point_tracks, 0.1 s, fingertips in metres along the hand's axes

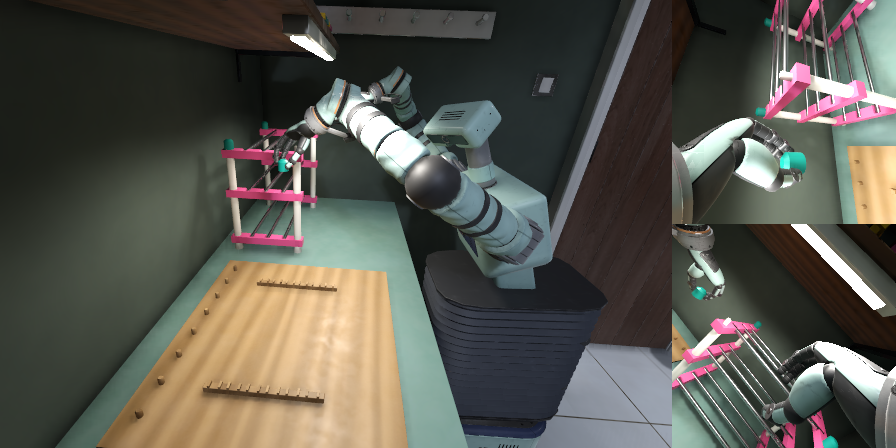R 27 -326 998, -46 83 33, -88 -37 -30, 40, tips 10 11 105, 17 65 106, 4 62 107. L -125 -149 765, -45 89 10, 69 42 -59, 19, tips 12 -24 105, 19 -57 107, 3 -56 107. Base. Camera 512, 4 -90 -42
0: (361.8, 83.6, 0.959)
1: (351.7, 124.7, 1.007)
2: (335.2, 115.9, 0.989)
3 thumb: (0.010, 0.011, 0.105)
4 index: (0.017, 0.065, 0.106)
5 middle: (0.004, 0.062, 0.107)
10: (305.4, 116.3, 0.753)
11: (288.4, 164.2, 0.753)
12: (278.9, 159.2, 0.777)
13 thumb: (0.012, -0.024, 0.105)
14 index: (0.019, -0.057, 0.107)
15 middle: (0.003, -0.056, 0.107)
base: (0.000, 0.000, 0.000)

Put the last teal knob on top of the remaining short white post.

0: (361.9, 83.6, 0.959)
1: (351.7, 124.7, 1.008)
2: (335.2, 115.8, 0.989)
3 thumb: (0.010, 0.010, 0.104)
4 index: (0.017, 0.066, 0.106)
5 middle: (0.003, 0.062, 0.107)
10: (310.9, 105.8, 0.783)
11: (291.8, 150.7, 0.790)
12: (286.4, 147.8, 0.806)
13 thumb: (0.013, -0.031, 0.103)
14 index: (0.018, -0.053, 0.106)
15 middle: (0.003, -0.053, 0.106)
